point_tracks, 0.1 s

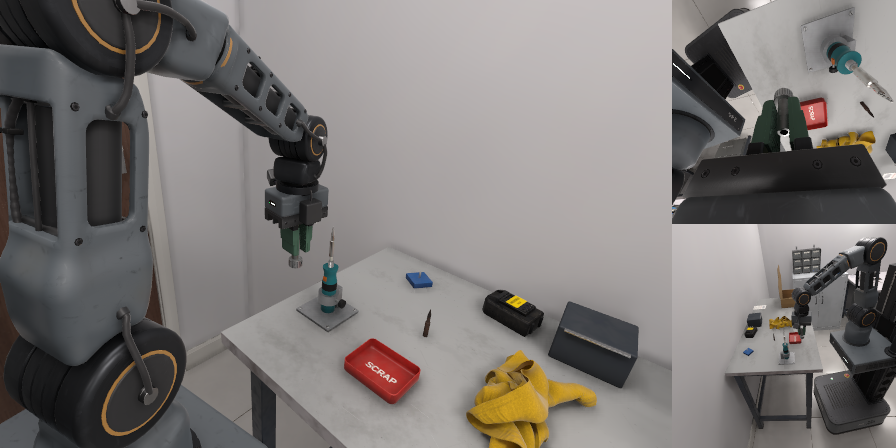R -70 35 657, -7 91 41, 75 -23 62, 13. Base. Camera 1317, 7 -91 -40
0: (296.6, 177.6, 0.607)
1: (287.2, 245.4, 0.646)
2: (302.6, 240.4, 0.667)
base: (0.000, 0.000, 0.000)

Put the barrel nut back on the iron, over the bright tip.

0: (303.8, 155.9, 0.604)
1: (298.7, 225.5, 0.643)
2: (303.4, 221.4, 0.661)
